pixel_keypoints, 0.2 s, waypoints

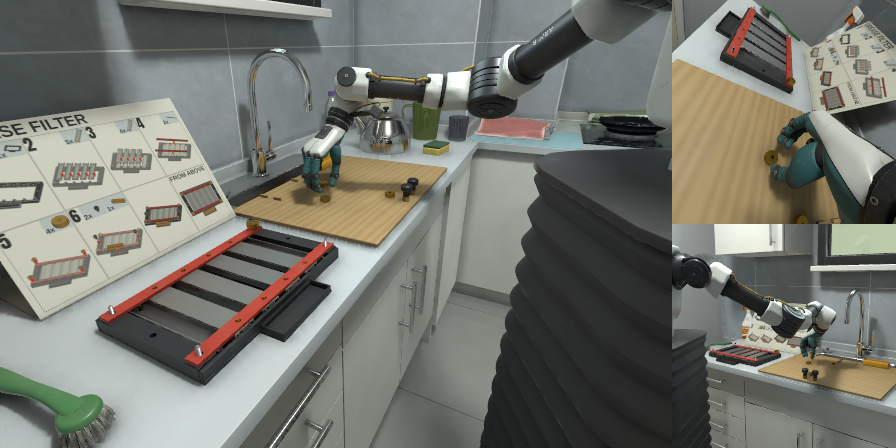R -27 -97 911, 2 91 42, -75 30 -59, 33, tips 14 23 124, 24 71 125, 6 70 126, -10 40 66, -21 39 59. Base. Camera 359, -2 -90 -43

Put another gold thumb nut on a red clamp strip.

R486380512496450511481457512t500500500i500500500m500500500r500500500l500500500 B500500500
